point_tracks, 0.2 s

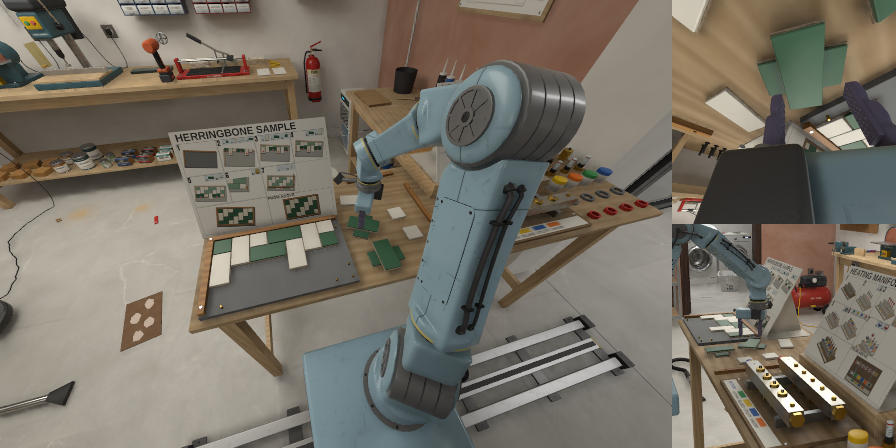R 90 -45 692, 1 68 74, -26 71 -65, 59. Base. Head -15 47. Camera 533, 0 -68 -73
0: (368.1, 176.3, 0.603)
1: (366.3, 200.3, 0.717)
2: (361.8, 217.4, 0.666)
base: (0.000, 0.000, 0.000)
head: (-0.254, 0.824)

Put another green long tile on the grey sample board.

0: (369.6, 177.3, 0.608)
1: (367.6, 200.9, 0.722)
2: (363.1, 217.9, 0.671)
